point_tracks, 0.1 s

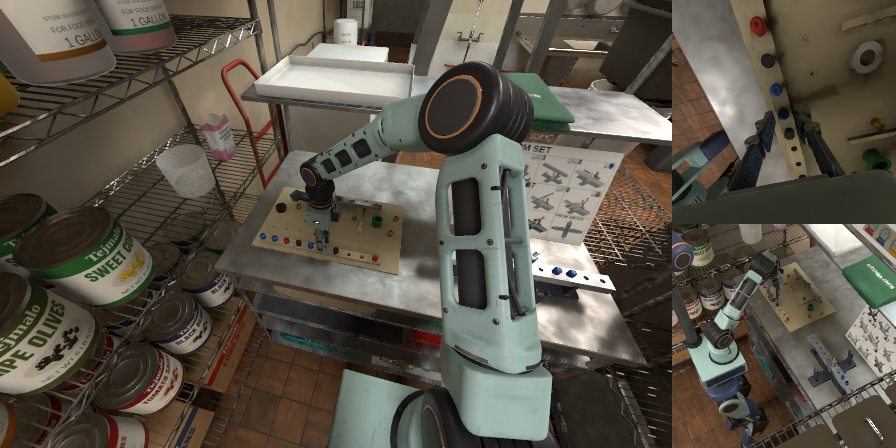R -40 62 785, 0 66 75, 23 -73 65, 34. Base. Camera 677, 0 -66 -75
0: (320.8, 216.5, 0.695)
1: (320.1, 249.3, 0.767)
2: (324.6, 236.0, 0.802)
base: (0.000, 0.000, 0.000)

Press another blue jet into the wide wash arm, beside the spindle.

0: (320.9, 217.8, 0.698)
1: (320.2, 250.2, 0.771)
2: (324.6, 237.0, 0.806)
